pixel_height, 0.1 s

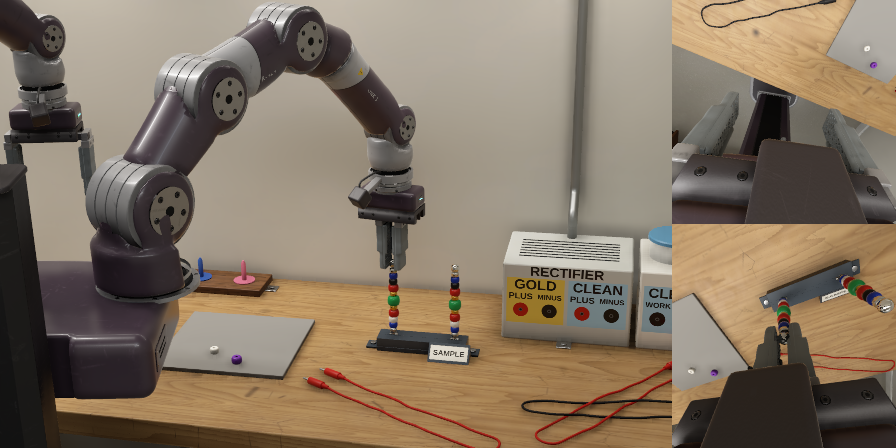R 69 670 1655, 1 100 0, 91 -1 -42, 13. L -436 507 1586, 0 100 0, 100 0 -1, 94. Base. Camera 823, -1 34 94, 100 3 0

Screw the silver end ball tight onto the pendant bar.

R392259154501557501487 L053185316500500500500 B500500500
